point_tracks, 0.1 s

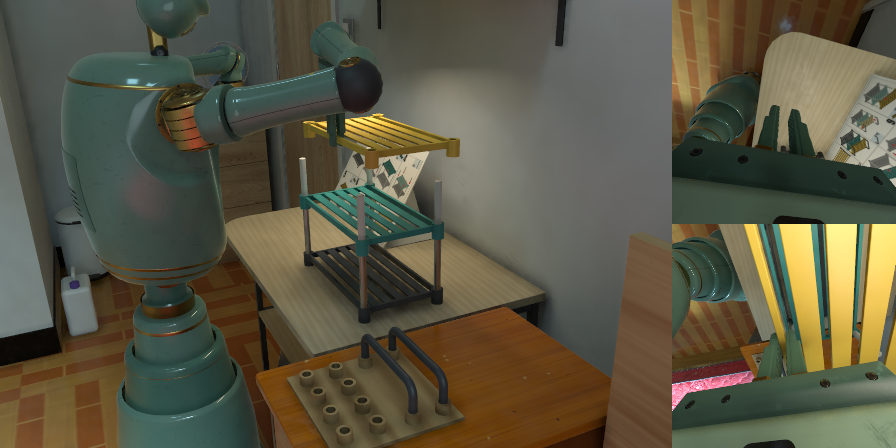R 2 -186 1416, 5 94 33, 92 -17 35, 8. L -296 -273 1901, 6 93 35, 92 -19 34, 14. Base. Camera 714, -5 -93 -35
0: (333.2, 85.0, 1.377)
1: (330.1, 140.3, 1.411)
2: (341.5, 138.8, 1.421)
10: (231.6, 91.6, 1.859)
11: (241.6, 131.2, 1.907)
12: (230.7, 132.7, 1.896)
base: (0.000, 0.000, 0.000)

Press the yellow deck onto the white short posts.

0: (325.1, 94.3, 1.412)
1: (324.0, 147.7, 1.449)
2: (332.0, 146.5, 1.456)
10: (231.6, 91.6, 1.859)
11: (241.6, 131.2, 1.907)
12: (230.7, 132.7, 1.895)
